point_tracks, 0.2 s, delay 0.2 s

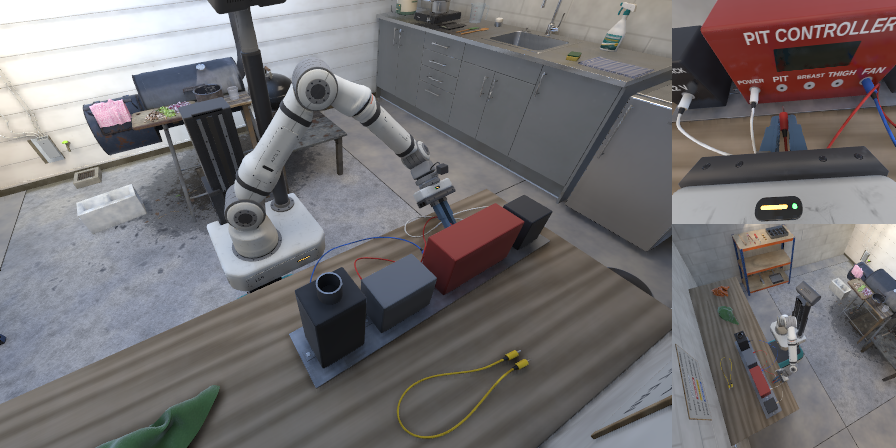R 334 -5 911, 43 90 -7, -86 38 -34, 12. Base. Camera 1596, -4 -72 -69
0: (429.6, 185.0, 0.920)
1: (451.9, 219.2, 0.916)
2: (444.0, 223.2, 0.906)
base: (0.000, 0.000, 0.000)

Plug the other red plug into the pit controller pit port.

0: (434.0, 186.2, 0.907)
1: (455.1, 221.7, 0.901)
2: (450.0, 224.3, 0.894)
